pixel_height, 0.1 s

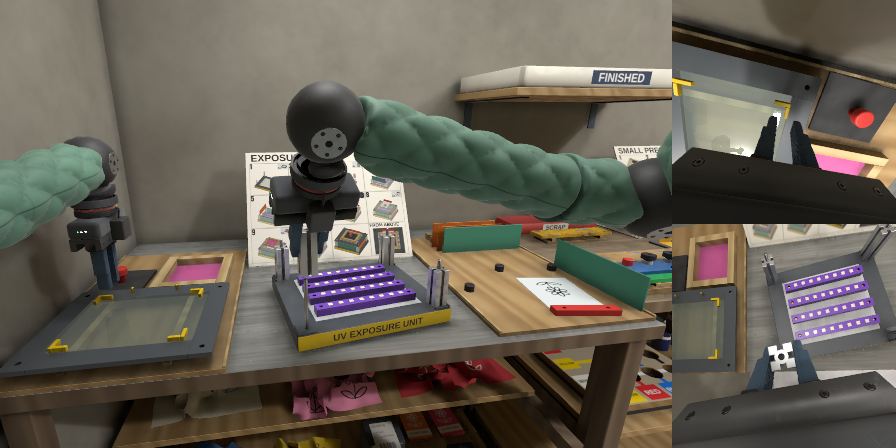R -44 186 520, -16 87 48, 95 0 32, 26. L -413 280 609, -1 100 0, -17 0 99, 20. Base. Camera 353, 0 28 96, 100 0 0

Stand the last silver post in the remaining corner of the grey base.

R303246167500500500474 L108278073500500500500
